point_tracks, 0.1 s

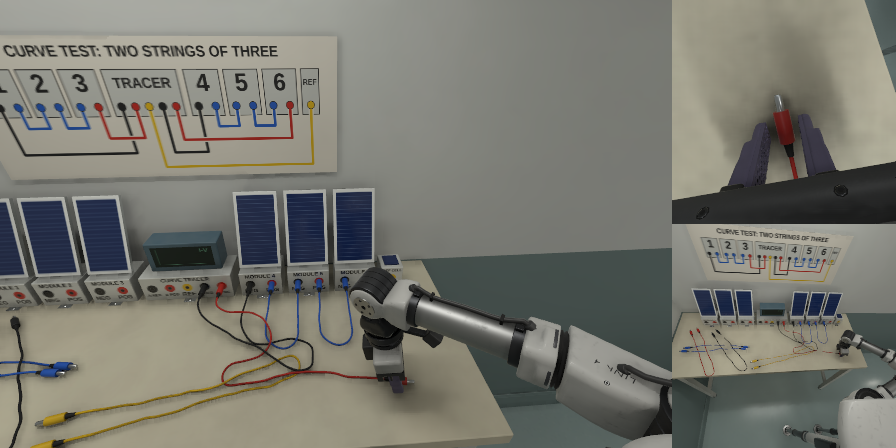R 120 303 584, 25 85 45, -12 49 -86, 29. Base. Head 0 30. Camera 568, 0 -87 -50
0: (384.8, 335.0, 0.530)
1: (394.9, 365.3, 0.605)
2: (396.5, 388.6, 0.563)
base: (0.000, 0.000, 0.000)
head: (0.000, 0.523)

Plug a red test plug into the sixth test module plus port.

0: (384.9, 334.9, 0.529)
1: (395.4, 371.8, 0.592)
2: (396.0, 381.3, 0.575)
head: (0.002, 0.524)
